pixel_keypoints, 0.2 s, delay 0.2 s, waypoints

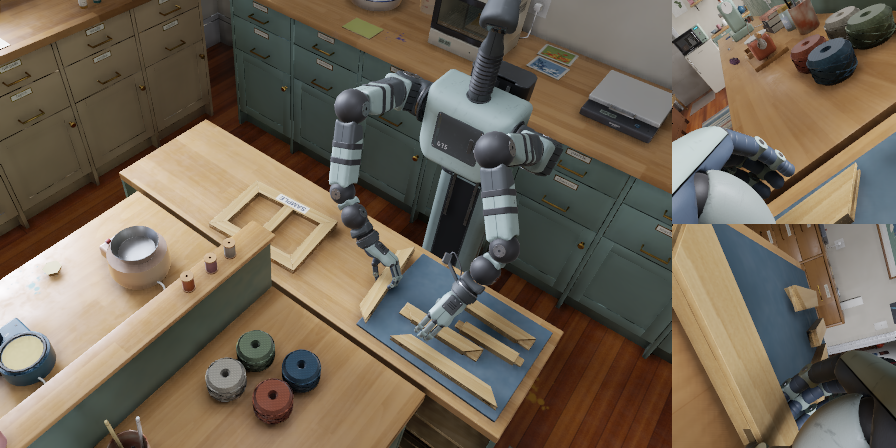R 134 154 1619, -4 91 42, 90 22 -38, 31, tips 14 19 104, 17 63 105, 3 62 105, -11 62 102. L 219 244 1448, -36 54 76, 59 -50 64, 48, tips 13 -9 105, 18 -69 105, 3 -70 105, -10 -70 102. Base. Camera 1303, 6 -68 -73

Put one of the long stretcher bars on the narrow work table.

R553508481543566480556571483t498509498i500494499m500497500r501498500 L613615500593635498582658502t500500500i500500500m500500500r500501500 B500500500
